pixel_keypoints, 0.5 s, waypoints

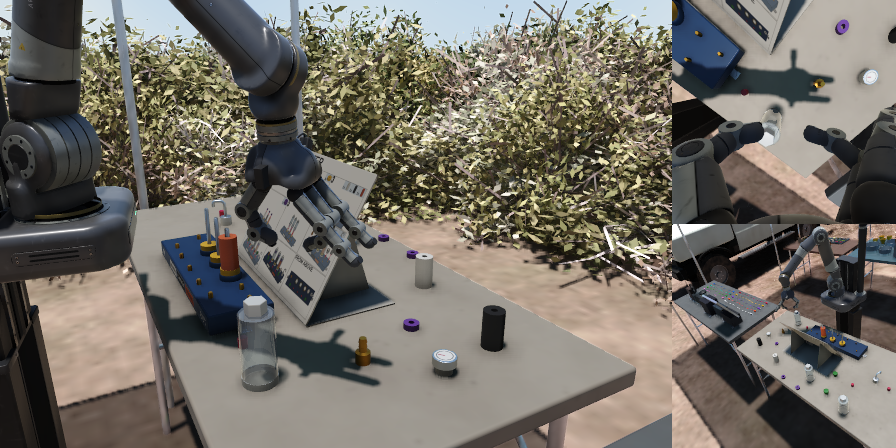R -73 33 850, 7 90 43, 91 12 -39, 48, tips 0 -37 159, 30 122 159, 0 35 160, -30 122 159. Base. Camera 518, -2 -95 -31

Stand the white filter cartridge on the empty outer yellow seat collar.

R485412500469515497511523501t500500499i500503497m500500500r500503497 B500500500
